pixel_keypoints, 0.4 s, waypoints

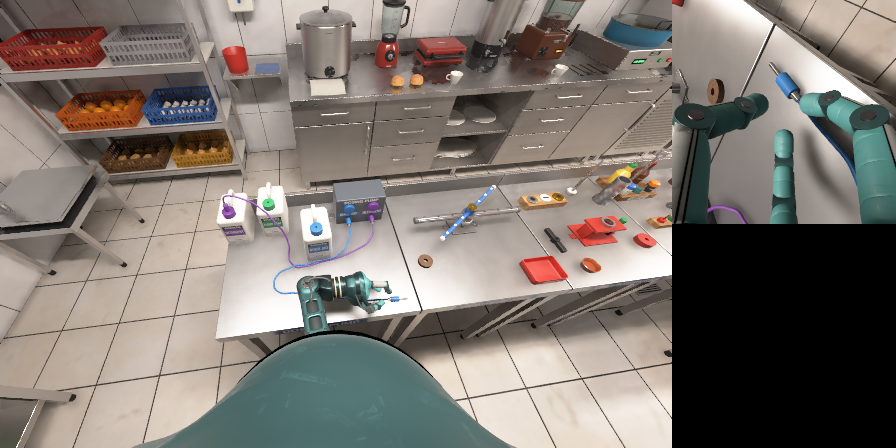R 146 223 809, 77 31 55, -63 53 57, 32, tips 0 -24 153, 21 12 153, -21 12 153. Base. Camera 829, 0 -61 -79

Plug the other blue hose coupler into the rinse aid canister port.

R527595509560601511549608504i500500500m500500500 B500500500
